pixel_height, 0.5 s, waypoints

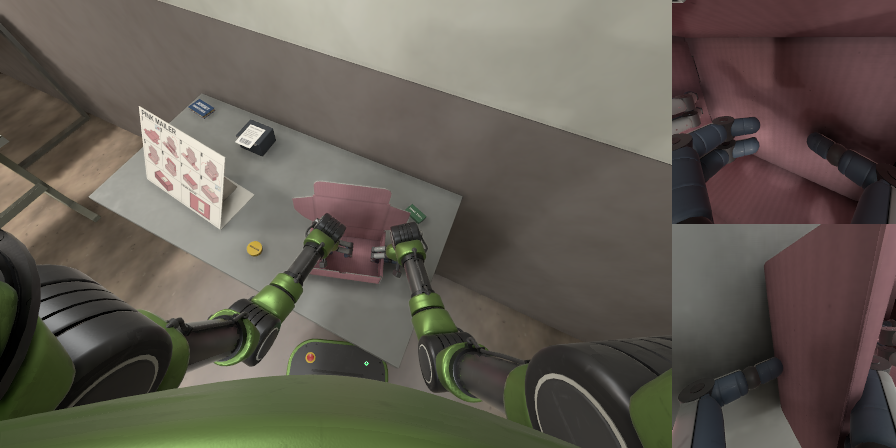R 155 963 362, -46 88 10, -87 -47 10, 6, tips 0 -9 124, 12 14 128, -12 13 129. L 13 955 386, 42 91 5, -90 41 18, 45, tips 0 31 129, 12 -31 131, -12 -31 131. Base. Camera 971, 0 88 47, 100 0 0

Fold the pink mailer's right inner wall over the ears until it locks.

R378258015500499505512t500492501i500508500m500508500 L339255002497500497517t500518506i500500500m500499500 B500500500
